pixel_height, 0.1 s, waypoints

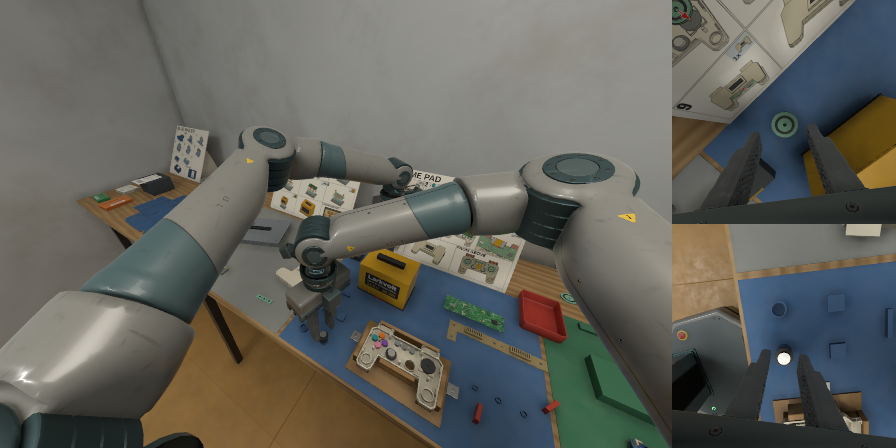R -32 495 294, 0 100 0, 72 0 69, 33. L 159 484 574, 0 100 0, 40 1 -92, 55. Base. Camera 545, 0 56 83, 100 0 0

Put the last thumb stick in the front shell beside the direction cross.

R322331035501501500500 L383246061 B500500500
